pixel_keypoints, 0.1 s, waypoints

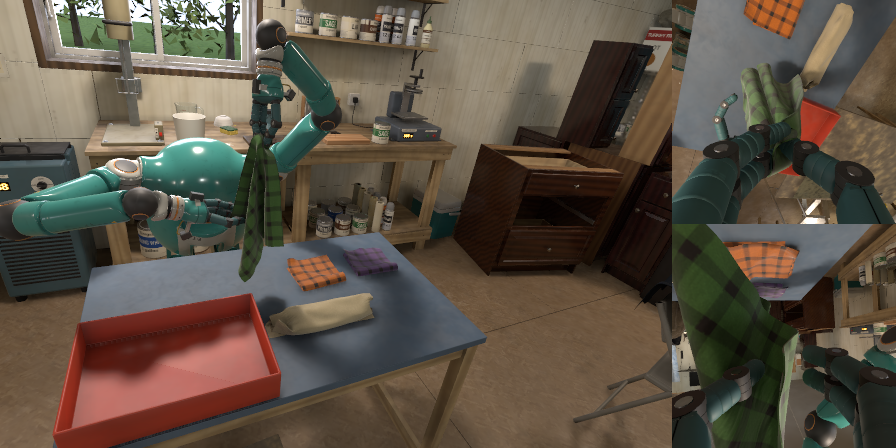R -265 -21 986, 75 11 65, -55 -44 71, 32, tips 0 -25 145, 12 24 147, -12 24 147. L -172 -206 901, -9 98 19, 73 20 -65, 0, tips 0 4 145, 12 -2 147, -12 -2 147. Base. Camera 689, 11 -88 -46

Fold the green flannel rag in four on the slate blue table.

R356478500403492504397482496t500505500i500494499m500494499 L432296500432373500427373500t500479487i500519489m500519489 B500500500
